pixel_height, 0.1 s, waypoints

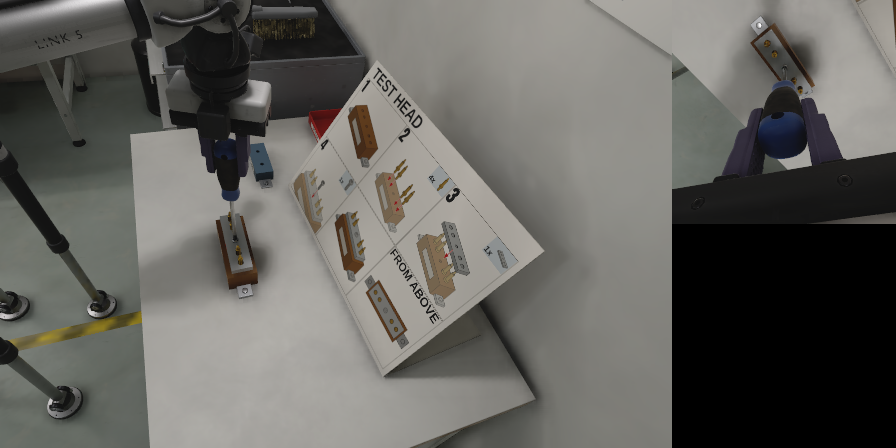R -97 398 418, 0 100 -1, 100 0 -6, 31. Camera 617, 10 77 63, 99 -13 0

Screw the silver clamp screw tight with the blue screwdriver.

R227164219500524499491
